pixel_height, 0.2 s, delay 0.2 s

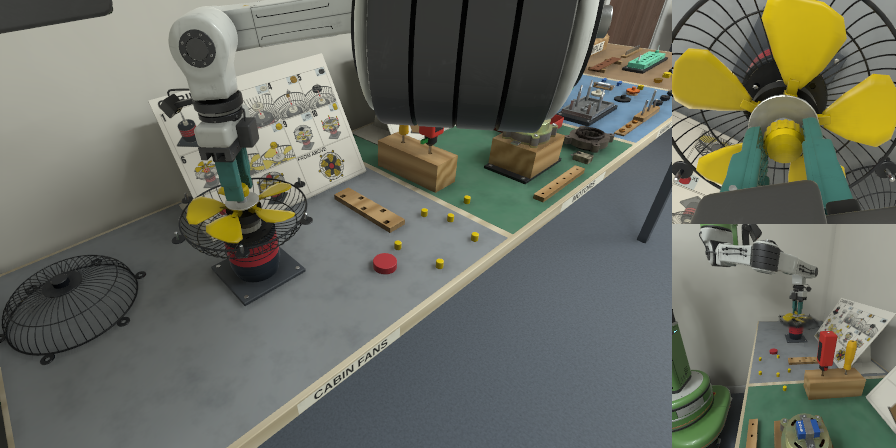R -182 348 592, 0 100 0, -17 0 -99, 29. Base. Camera 531, -4 59 81, 100 7 0

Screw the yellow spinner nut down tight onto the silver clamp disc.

R238186183500505500487 B500500500
